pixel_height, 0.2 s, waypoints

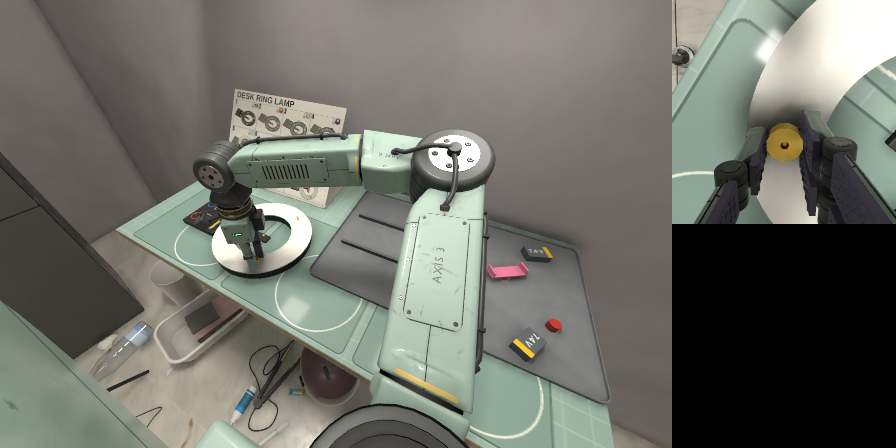R -198 474 391, 0 100 0, -14 0 99, 23. Base. Head 28 43. Camera 521, 0 68 73, 100 0 0

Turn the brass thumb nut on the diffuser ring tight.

R252256047500499500509 B499500500
